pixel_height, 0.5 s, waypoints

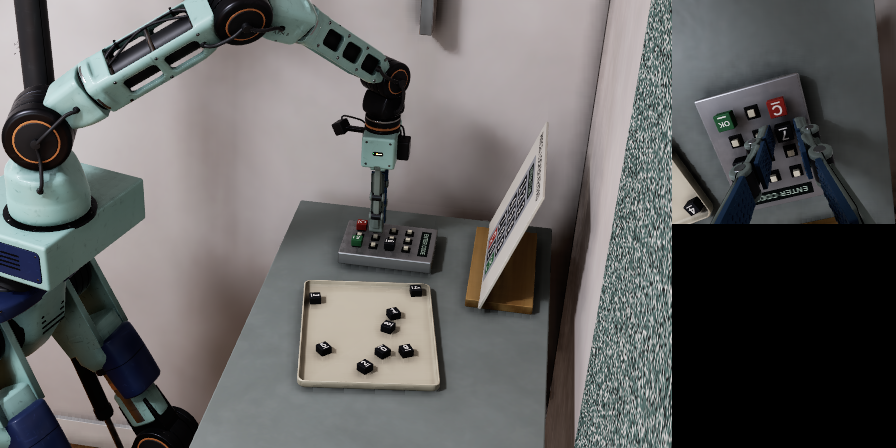R 107 1010 1818, 0 100 1, 17 -1 98, 26. Base. Camera 1067, 1 49 87, 100 -3 0

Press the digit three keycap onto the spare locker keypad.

R371208085500496500505
